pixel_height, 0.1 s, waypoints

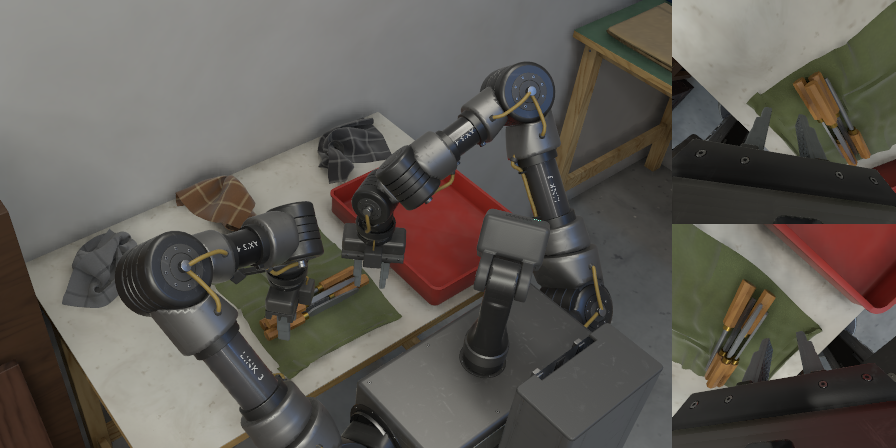R 102 1137 1043, 0 100 0, 100 0 -9, 35. L -48 1137 933, 0 100 1, 19 -1 98, 35. Base. Camera 1212, 2 69 72, 100 -3 0

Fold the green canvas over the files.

R374284072500473500500 L289329072500527500500 B500500500
